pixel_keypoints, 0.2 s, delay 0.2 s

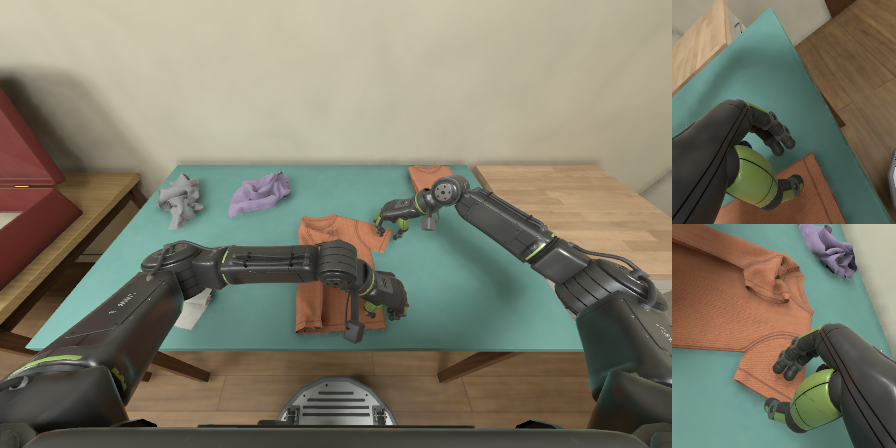R 160 30 676, 0 67 74, -89 -34 31, 27, tips 15 26 125, 23 67 125, 6 68 125, -10 40 66, -21 39 60. L 107 206 515, 0 68 74, -100 4 -4, 29, tips 15 -25 124, 24 -68 125, 6 -69 125, -10 -40 66, -22 -39 59. Base. Head 0 48. Camera 1369, 0 -67 -74

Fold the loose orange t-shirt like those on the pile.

R558470502560519500542509504t500500500i500500500r500500500l500500500 L556598503538633503555632502t500500500i500500500m500499500r500500500l500500499 B500500500 E501500
